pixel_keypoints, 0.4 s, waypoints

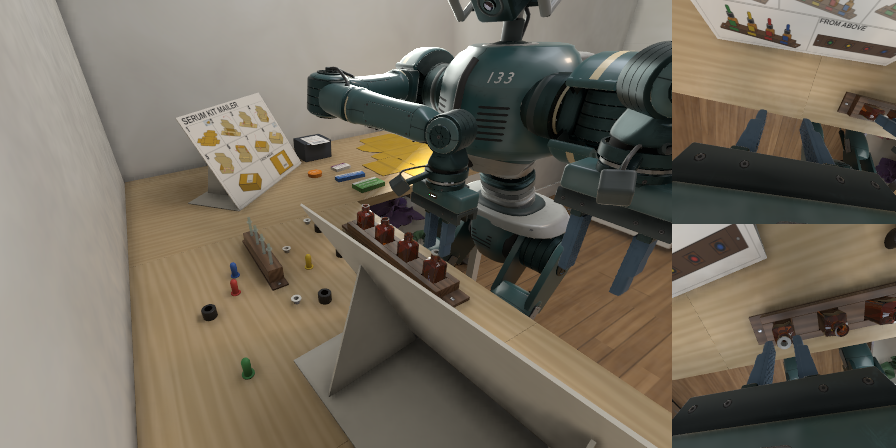R 187 39 633, 4 87 49, -48 -41 77, 26. L 305 54 405, 4 87 49, -49 -41 77, 47. Base. Camera 454, -4 -87 -49

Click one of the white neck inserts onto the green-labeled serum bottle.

R606444505 L793425500 B500500500
